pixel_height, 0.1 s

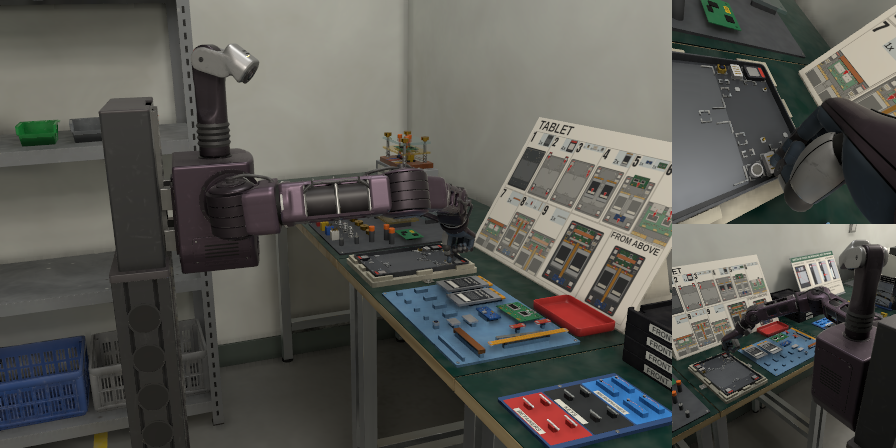R 262 537 1497, -11 99 7, 52 0 85, 0, tips 18 37 68, 14 40 105, 5 36 63, -8 34 55, -19 33 51. Base. Camera 565, -1 28 96, 100 2 0

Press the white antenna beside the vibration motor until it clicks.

R449262018500500500500t500500500i500501500m500500500r500501501l500499500 B500500500
